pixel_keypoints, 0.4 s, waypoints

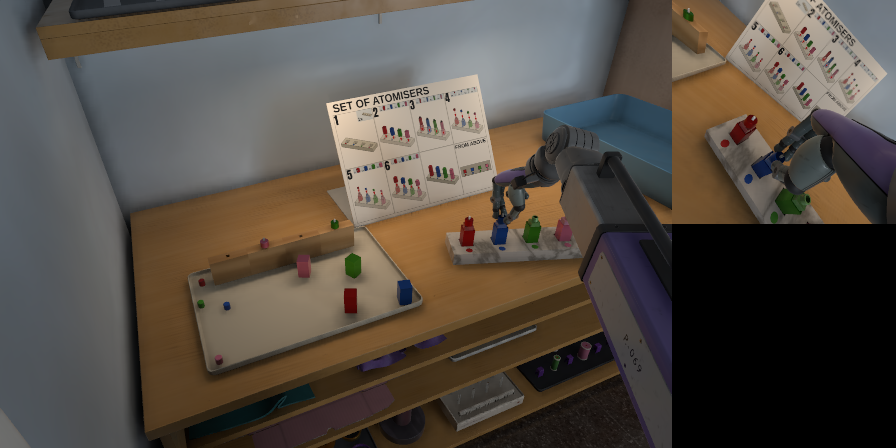R 353 -18 992, 5 82 57, -37 -52 77, 9, tips 16 35 121, 24 61 122, 6 58 122, -9 31 76, -18 31 68. Base. Camera 1466, -5 -82 -57

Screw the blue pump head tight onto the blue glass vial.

R675410500669489503662482496t501516494i498490498m500491496r500498494l502498493 B500500500
